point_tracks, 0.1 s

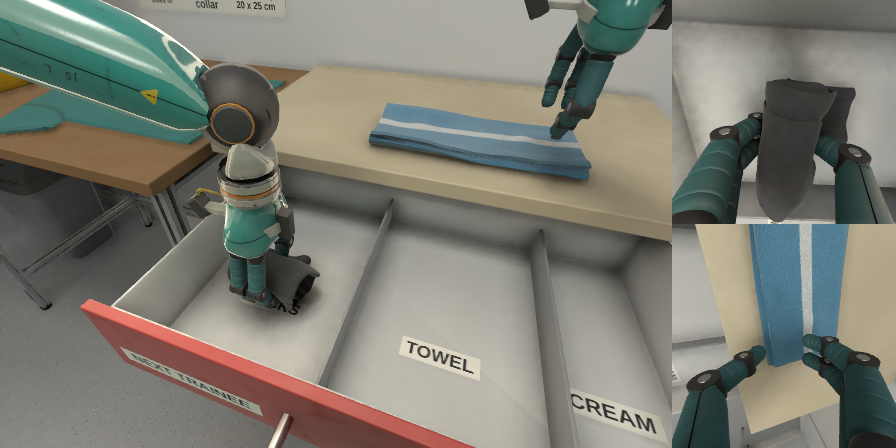R 276 -139 403, 10 56 82, 34 -80 50, 40, tips 0 -29 145, 12 28 147, -12 28 146. L -87 81 432, -1 77 64, 35 -60 72, 11, tips 0 18 144, 12 -9 146, -12 -10 146. Base. Head 20 40. Camera 1038, 0 -77 -64
0: (620.7, 0.9, 0.304)
1: (560.0, 125.6, 0.388)
2: (559.9, 95.1, 0.418)
3: (0.000, -0.029, 0.145)
4: (0.012, 0.028, 0.147)
5: (-0.012, 0.028, 0.146)
10: (255.6, 212.9, 0.355)
11: (274.8, 276.3, 0.443)
12: (263.0, 293.6, 0.421)
13: (0.000, 0.018, 0.144)
14: (0.012, -0.009, 0.146)
15: (-0.012, -0.010, 0.146)
base: (0.000, 0.000, 0.000)
head: (0.351, 0.698)

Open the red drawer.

0: (621.1, 1.0, 0.304)
1: (560.3, 125.7, 0.388)
2: (560.2, 95.2, 0.418)
10: (255.6, 212.9, 0.355)
11: (279.4, 269.5, 0.452)
12: (257.7, 301.5, 0.411)
13: (0.000, 0.033, 0.145)
14: (0.012, -0.031, 0.147)
15: (-0.012, -0.031, 0.147)
